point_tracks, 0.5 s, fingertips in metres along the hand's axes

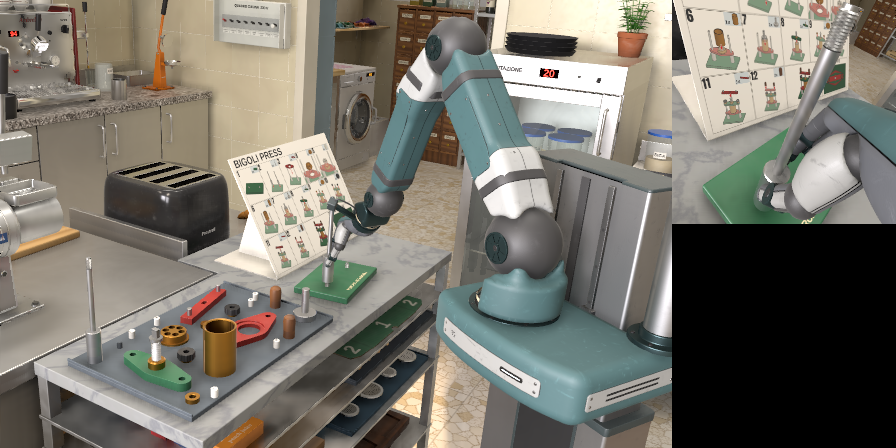R -14 76 1558, -47 83 30, 1 -33 94, 11, tips 16 28 124, 15 63 125, 7 45 64. Base. Camera 670, 6 -94 -33
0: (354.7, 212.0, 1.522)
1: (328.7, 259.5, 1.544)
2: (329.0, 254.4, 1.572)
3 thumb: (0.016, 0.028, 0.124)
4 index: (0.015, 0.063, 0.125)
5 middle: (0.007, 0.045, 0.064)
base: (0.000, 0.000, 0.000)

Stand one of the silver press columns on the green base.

0: (354.3, 215.3, 1.524)
1: (328.4, 261.8, 1.550)
2: (328.6, 258.4, 1.569)
3 thumb: (0.016, 0.030, 0.124)
4 index: (0.016, 0.060, 0.125)
5 middle: (0.007, 0.045, 0.063)
